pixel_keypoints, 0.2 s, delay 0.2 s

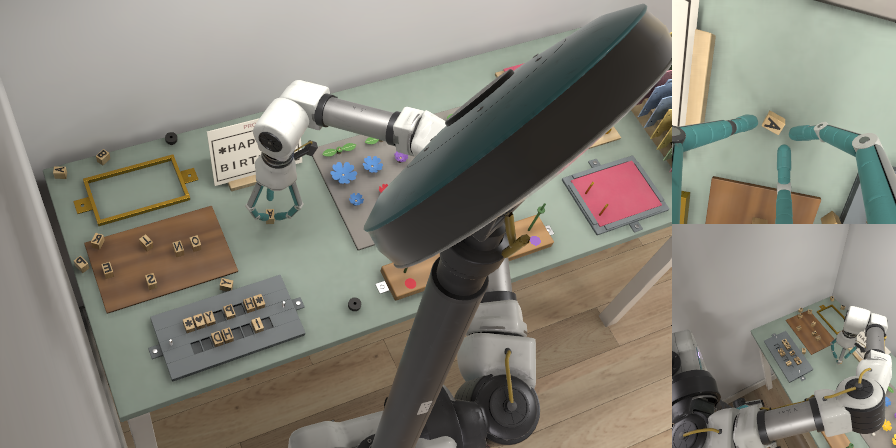R -132 -23 1768, -12 50 86, 11 86 -49, 30, tips 0 -38 200, 11 7 199, -11 7 200. Base. Camera 1572, 11 -50 -86

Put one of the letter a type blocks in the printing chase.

R437444511433475511435506511t500500500i500500500m500500500 B500500500
